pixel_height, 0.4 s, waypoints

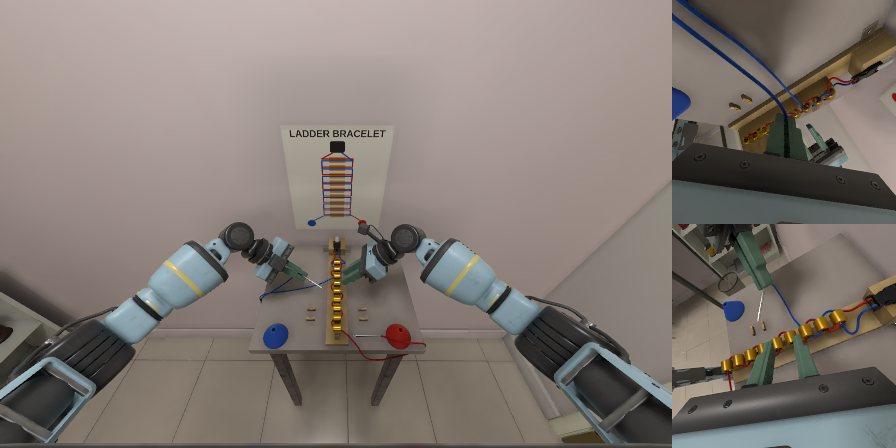R 29 525 394, -71 70 0, 16 16 97, 26. L -98 527 398, 71 71 0, 51 -51 70, 3. Base. Head 0 40. Camera 621, 0 64 77, 100 0 0

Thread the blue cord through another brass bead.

R352280062516484499500 L302279070456456501497
